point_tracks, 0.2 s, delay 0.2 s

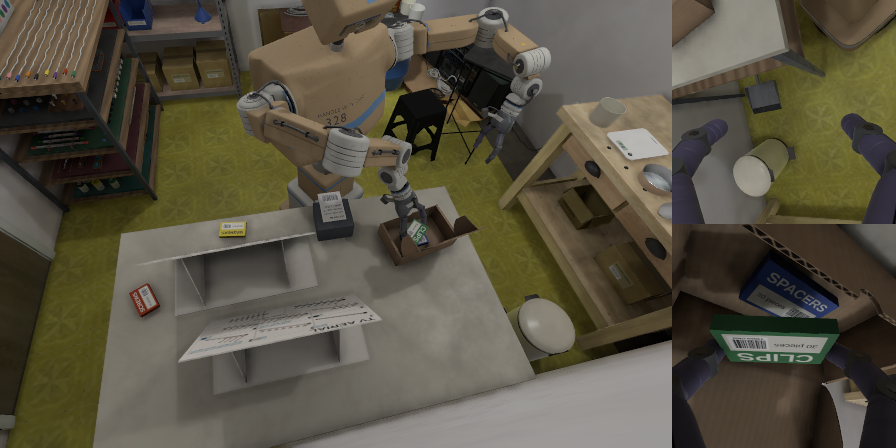R 262 19 1060, 43 73 54, 58 -68 45, 79, tips 0 -55 146, 0 41 146. L 519 -256 1164, -31 74 60, -4 -64 77, 94, tips 0 55 146, 0 -55 147. Base. Camera 973, 6 -52 -85
0: (404.5, 200.6, 0.996)
1: (408.9, 239.6, 1.038)
2: (423.2, 218.6, 1.082)
3: (0.000, -0.055, 0.146)
4: (0.000, 0.041, 0.146)
10: (502.3, 119.4, 1.092)
11: (475.5, 143.5, 1.207)
12: (487.9, 158.6, 1.120)
13: (0.000, 0.055, 0.146)
14: (0.000, -0.055, 0.147)
base: (0.000, 0.000, 0.000)

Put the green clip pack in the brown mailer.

0: (403.4, 208.6, 1.024)
1: (409.0, 244.7, 1.070)
2: (420.9, 227.0, 1.108)
3: (0.000, -0.044, 0.146)
4: (0.000, 0.026, 0.144)
10: (502.3, 119.4, 1.092)
11: (475.5, 143.6, 1.208)
12: (487.9, 158.6, 1.120)
